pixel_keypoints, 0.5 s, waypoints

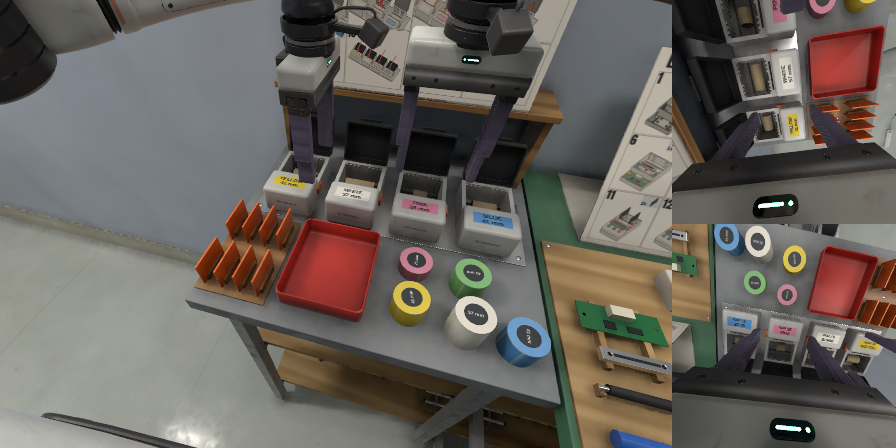R 142 -83 442, 0 66 75, -97 -18 15, 88. L -32 -114 522, 0 67 74, -26 72 -65, 94. Base. Head 12 49. Camera 426, 0 -66 -75

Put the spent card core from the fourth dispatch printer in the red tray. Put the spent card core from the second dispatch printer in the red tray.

R678336681668441654626431639 L529314605521419634527395547 B500500500
